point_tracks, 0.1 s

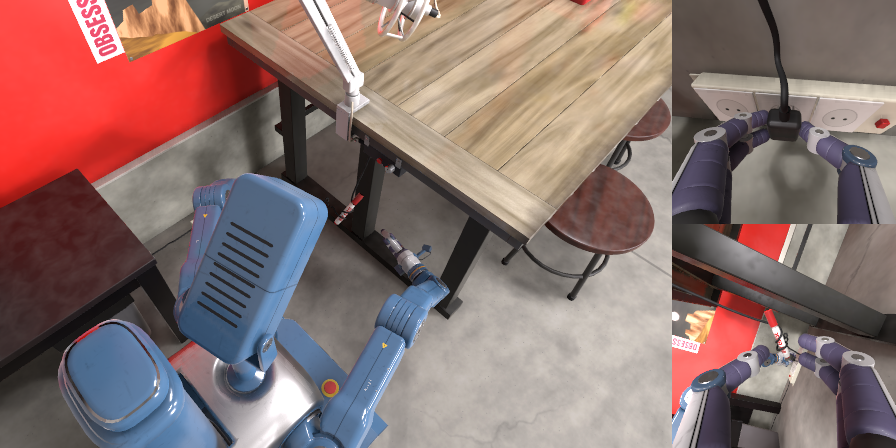R 164 41 1410, -51 -66 55, 38 41 83, 31, tips 0 -25 146, 12 24 147, -12 24 147. L -399 -93 1777, -35 14 93, -73 58 -36, 29, tips 0 23 145, 12 -23 146, -12 -23 146. Camera 1491, 3 -58 -81
0: (408.6, 262.3, 1.344)
1: (383.9, 232.6, 1.389)
2: (388.4, 238.7, 1.432)
3: (0.000, -0.025, 0.146)
4: (0.012, 0.024, 0.147)
5: (-0.012, 0.024, 0.147)
10: (240.9, 194.3, 1.666)
11: (231.3, 203.5, 1.768)
12: (241.2, 196.8, 1.786)
13: (0.000, 0.023, 0.145)
14: (0.012, -0.023, 0.146)
15: (-0.012, -0.023, 0.146)

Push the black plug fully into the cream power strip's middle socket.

0: (408.6, 262.3, 1.344)
1: (383.9, 232.5, 1.389)
2: (388.4, 238.7, 1.432)
3: (0.000, -0.026, 0.146)
10: (241.0, 194.5, 1.667)
11: (232.3, 201.8, 1.772)
12: (239.3, 197.2, 1.784)
13: (0.000, -0.015, 0.123)
14: (0.012, 0.010, 0.132)
15: (-0.012, 0.009, 0.133)
